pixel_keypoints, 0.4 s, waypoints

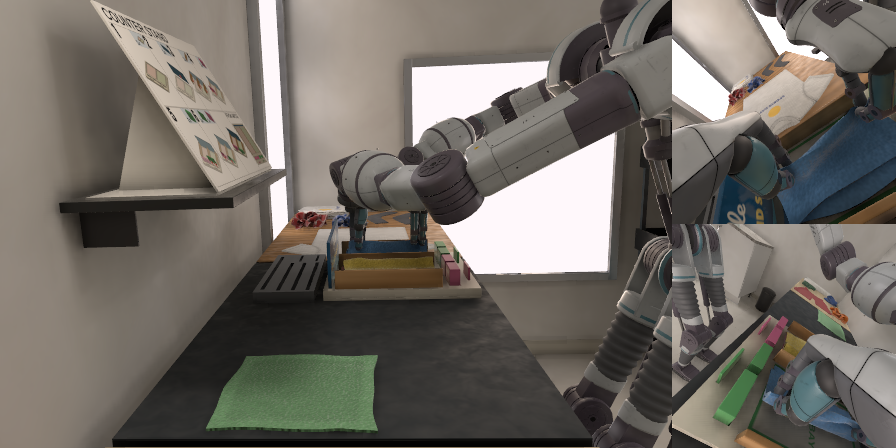R 248 47 1599, 4 98 17, -7 17 -98, 0, tips 22 41 153, 30 61 154, 6 60 153. L 68 55 1596, 2 98 18, -7 19 -98, 1, tips 22 -43 154, 30 -65 155, 6 -63 154. Base. Camera 434, -4 -98 -18

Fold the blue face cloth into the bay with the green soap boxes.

R581468505t502517495i499488495m500498499 L521471505521530507521529502t501479493i499513495m501505497
